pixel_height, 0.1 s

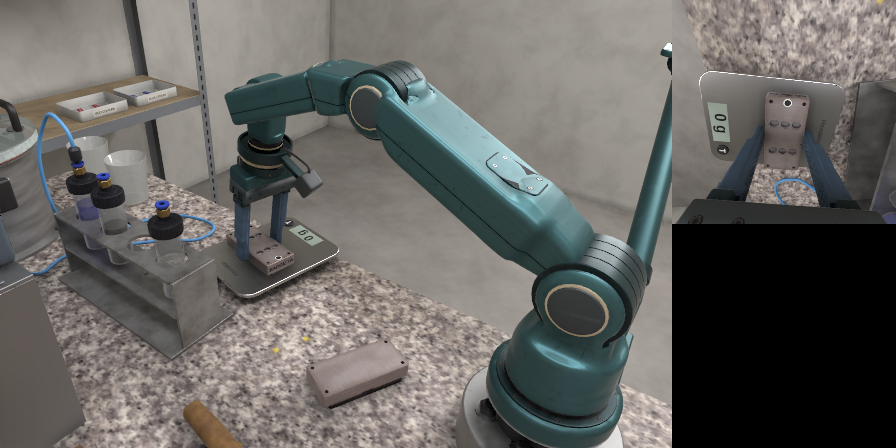R -101 410 609, -11 99 11, -74 -1 -67, 48. Camera 449, 1 52 85, 100 -3 0

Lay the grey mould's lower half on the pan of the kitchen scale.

R259246035500500500490
